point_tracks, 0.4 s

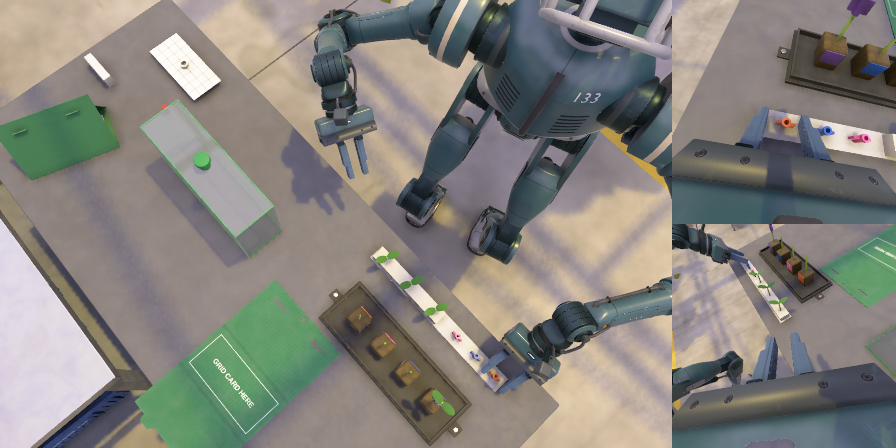R 43 -111 1071, 26 88 40, -94 32 -10, 20. L 335 321 1089, -54 66 52, -66 -72 22, 42. Base. Camera 1160, 0 -30 -95
0: (341.3, 112.6, 1.024)
1: (365.2, 166.0, 1.073)
2: (347.1, 172.0, 1.069)
10: (538.0, 345.8, 1.027)
11: (484.4, 365.2, 1.096)
12: (506.2, 388.5, 1.082)
base: (0.000, 0.000, 0.000)

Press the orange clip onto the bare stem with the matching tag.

0: (341.4, 112.5, 1.024)
1: (365.3, 165.9, 1.073)
2: (347.2, 171.9, 1.069)
10: (538.0, 345.8, 1.027)
11: (491.4, 372.6, 1.091)
12: (499.1, 380.9, 1.086)
